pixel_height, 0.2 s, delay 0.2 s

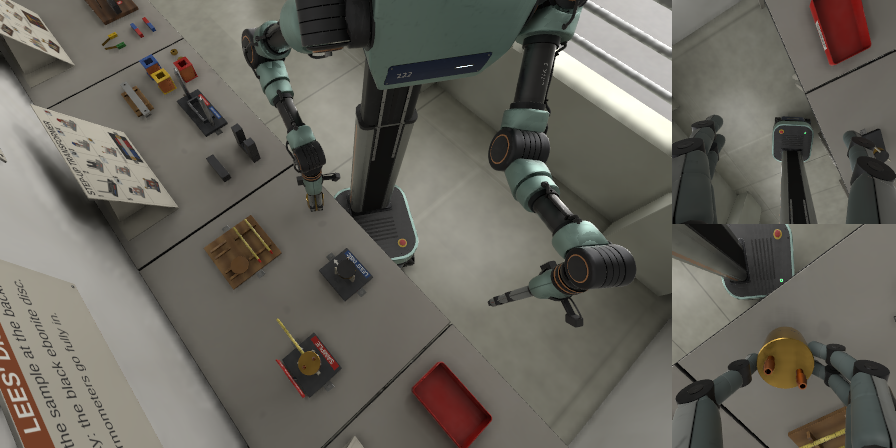R -71 1008 528, 0 100 1, 15 1 -99, 49, tips 0 -33 144, 12 33 146, -12 33 146. L 427 775 156, 0 100 0, -98 0 -19, 126, tips 0 75 145, 12 -74 147, -12 -74 147. Base. Camera 1084, 0 92 39, 100 0 0

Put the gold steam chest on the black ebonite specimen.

R325215120500521500486t500530490i500477494m500476494 L525295308500500500500 B500500500
